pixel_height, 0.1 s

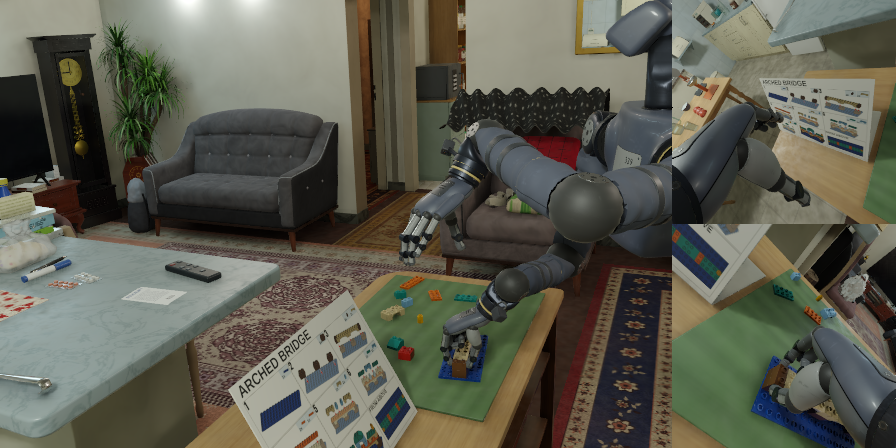R 234 740 1313, -5 100 1, -95 -5 30, 15, tips 15 25 124, 15 66 125, 7 45 62, -10 43 56, -22 42 51. L 154 397 1117, 0 100 0, 93 0 38, 96, tips 15 12 123, 21 -106 124, 4 -106 125, -13 -107 122, -28 -104 102. Base. Camera 792, -2 29 96, 100 6 0

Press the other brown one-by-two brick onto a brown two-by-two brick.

R458361052500500500501t500498500i500502500m500500500r500500500l500500500 L432249395500500500500 B500500500
